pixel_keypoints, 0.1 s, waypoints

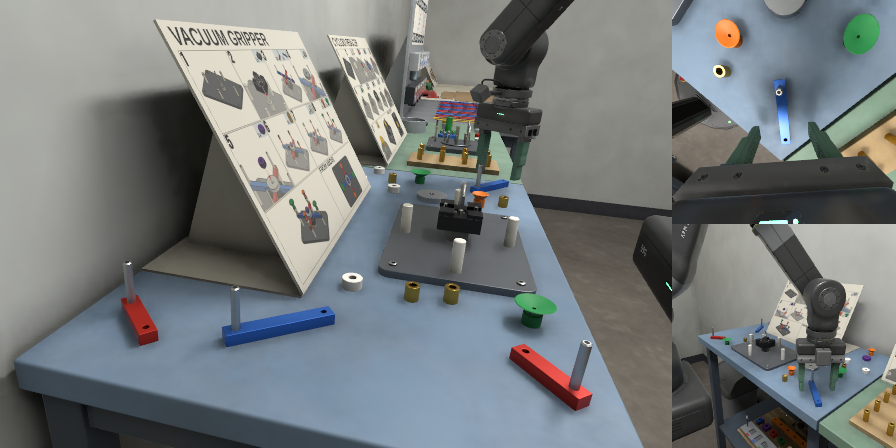R 315 -107 921, -6 93 36, -61 -32 72, 68. Camera 257, 5 -93 -36

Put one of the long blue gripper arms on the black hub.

R670323498679425498640409498
